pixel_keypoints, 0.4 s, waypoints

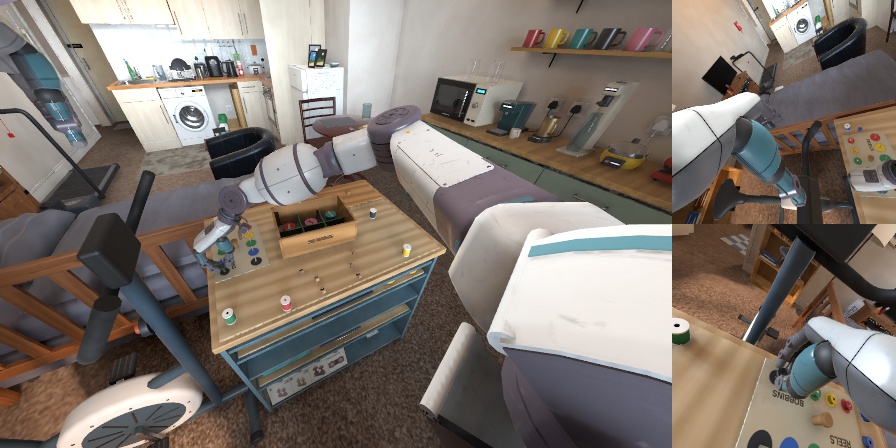R -372 130 730, 1 76 65, -94 22 -25, 12, tips 21 42 153, 34 75 155, 9 74 154. L -491 -177 415, 0 76 65, 73 44 -52, 119, tips 22 14 152, 30 -130 154, 6 -130 154. Camera 623, 0 -77 -64

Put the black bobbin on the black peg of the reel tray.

R373521510390559507383562511t501504499i499497499m499498500 L175233500
